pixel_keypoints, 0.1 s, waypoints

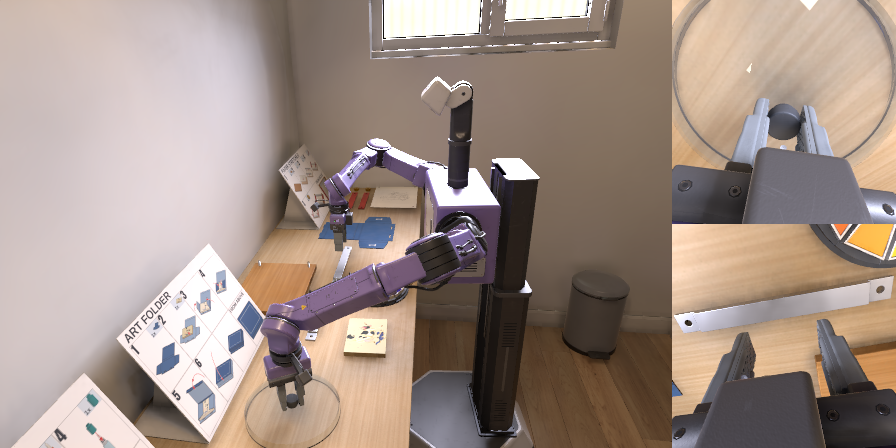R 17 68 1626, 6 91 41, -18 41 -89, 59. L -100 397 1043, 5 91 41, 94 -18 28, 29. Base. Camera 816, -6 -91 -41

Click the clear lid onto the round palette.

R502480501506521500502535500 L450696500459757495451761503 B500500500
